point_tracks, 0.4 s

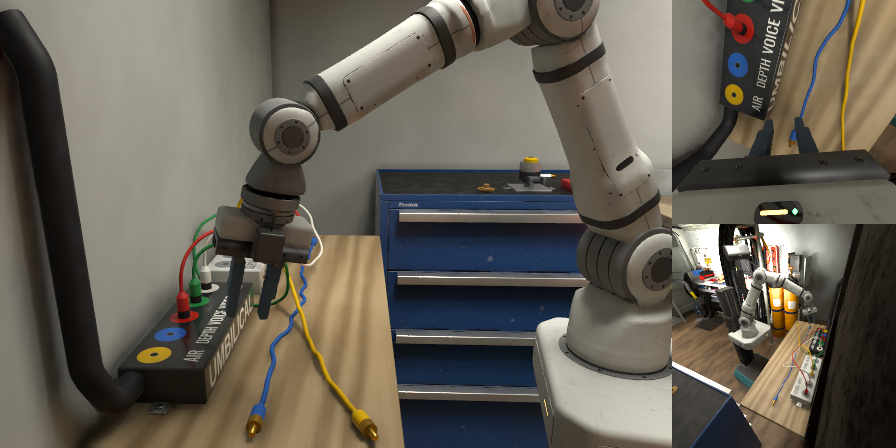R -111 104 652, -23 94 25, 92 13 36, 30. Camera 379, 0 -97 -25
0: (265.7, 215.5, 0.622)
1: (227.1, 304.4, 0.643)
2: (266.3, 307.2, 0.661)

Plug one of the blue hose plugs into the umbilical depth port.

0: (265.0, 233.5, 0.624)
1: (234.1, 330.4, 0.625)
2: (275.6, 333.1, 0.633)
